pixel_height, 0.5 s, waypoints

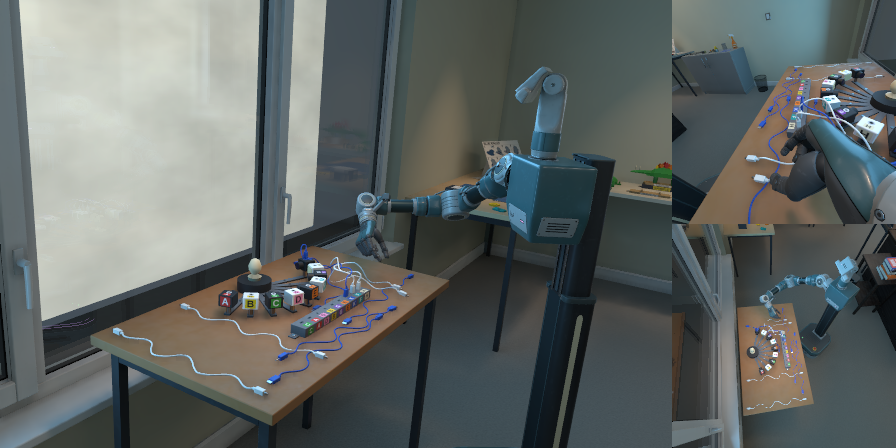R 198 612 1873, 56 73 -39, -57 0 -82, 17, tips 15 24 124, 15 69 125, 7 44 74, -10 41 66, -21 39 59. Base. Camera 714, 2 26 96, 100 -7 0

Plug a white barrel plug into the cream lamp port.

R383267060498499496499t500500500i500500500m500500500r500500500l501501500 B500500500
